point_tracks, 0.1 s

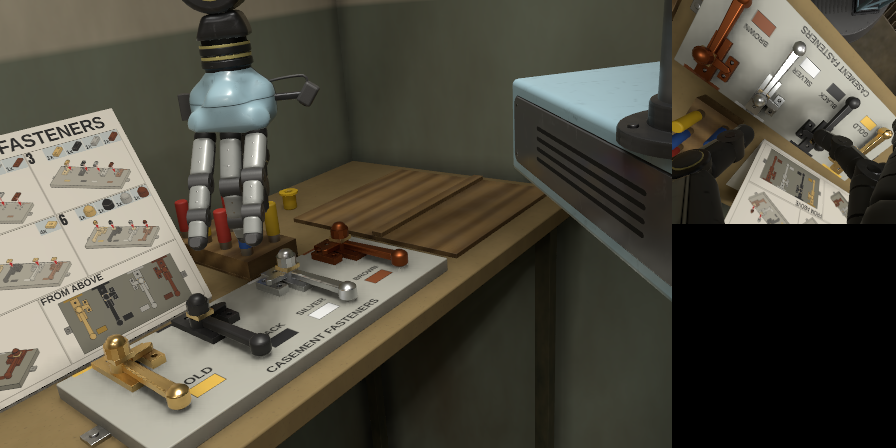R -107 -17 810, 11 94 33, -8 34 -94, 74, tips 0 -50 176, 30 124 157, 0 48 178, -30 125 157. Base. Camera 401, -11 -93 -35
0: (234.8, 114.4, 0.770)
1: (257.2, 197.7, 0.854)
2: (241.7, 222.1, 0.766)
3: (0.000, -0.050, 0.176)
4: (0.030, 0.124, 0.157)
5: (0.000, 0.048, 0.178)
6: (-0.030, 0.125, 0.157)
base: (0.000, 0.000, 0.000)

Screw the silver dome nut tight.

0: (223.7, 102.6, 0.753)
1: (258.3, 188.0, 0.835)
2: (218.4, 213.0, 0.755)
4: (0.030, 0.125, 0.157)
6: (-0.030, 0.124, 0.157)
